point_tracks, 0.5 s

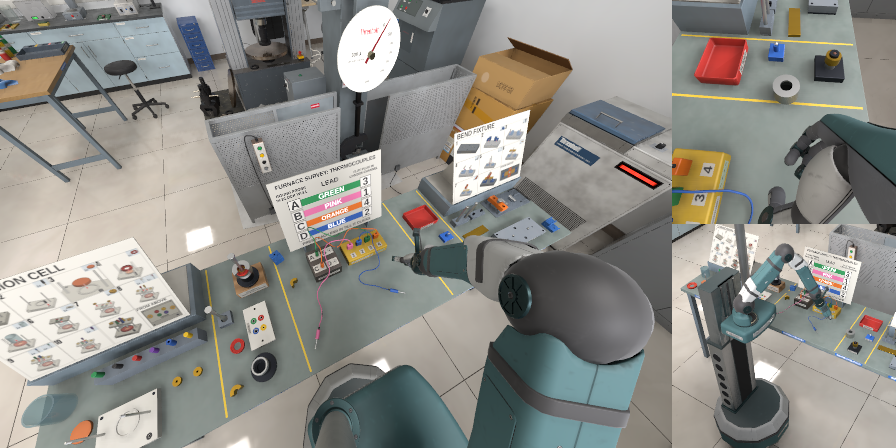R 228 130 802, -55 10 83, 82 24 52, 18, tips 17 24 106, 17 69 107, 6 43 74. Base. Head 65 55. Camera 848, 0 -57 -82
0: (428.7, 260.6, 0.702)
1: (395.0, 258.4, 0.792)
2: (402.2, 260.0, 0.811)
3: (0.017, 0.024, 0.106)
4: (0.017, 0.069, 0.107)
5: (0.006, 0.043, 0.074)
base: (0.000, 0.000, 0.000)
head: (1.135, 0.960)

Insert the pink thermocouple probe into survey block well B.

0: (394.8, 274.1, 0.681)
1: (363.9, 283.2, 0.754)
2: (371.9, 287.6, 0.767)
3: (0.017, 0.023, 0.105)
4: (0.018, 0.067, 0.108)
5: (0.006, 0.043, 0.073)
